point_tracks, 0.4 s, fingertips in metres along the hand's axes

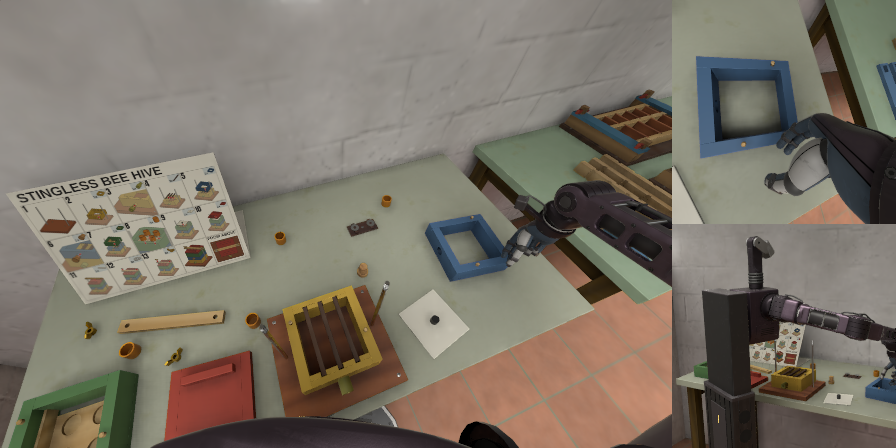R 410 82 610, -35 85 39, 47 -20 86, 34, tips 13 16 105, 20 62 105, 5 63 105, -8 34 56, -17 33 50. Base. Camera 644, 0 -60 -80
0: (541.9, 213.6, 0.563)
1: (509.6, 261.2, 0.587)
2: (507.1, 254.0, 0.634)
3 thumb: (0.013, 0.016, 0.105)
4 index: (0.020, 0.062, 0.105)
5 middle: (0.005, 0.063, 0.105)
6 ring: (-0.008, 0.034, 0.056)
7 little: (-0.017, 0.033, 0.050)
base: (0.000, 0.000, 0.000)

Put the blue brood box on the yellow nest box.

0: (545.0, 201.5, 0.566)
1: (504.7, 244.6, 0.608)
2: (510.0, 240.5, 0.646)
5 middle: (0.005, 0.062, 0.105)
6 ring: (-0.009, 0.034, 0.055)
7 little: (-0.018, 0.033, 0.050)
